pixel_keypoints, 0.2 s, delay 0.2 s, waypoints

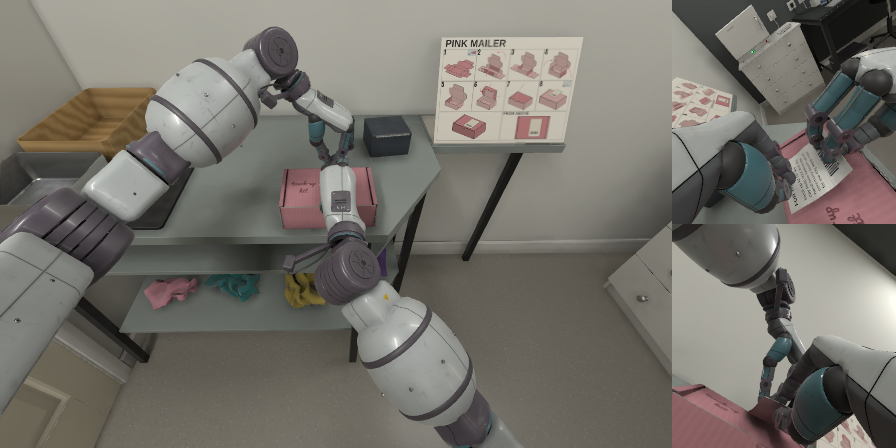R -2 -92 671, 1 -28 96, 0 -96 -28, 0, tips 22 47 152, 30 63 153, 6 65 154. L -12 -152 728, -2 68 74, -100 2 -5, 0, tips 19 -53 152, 31 -65 155, 5 -65 155. Base. Head 0 46. Camera 526, 0 -70 -72

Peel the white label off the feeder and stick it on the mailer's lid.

R499451501498443501498429501t501506498i500496498m500499499 L495349526489416523500415523t500499499i500501500m500500499 B500500500 E500499
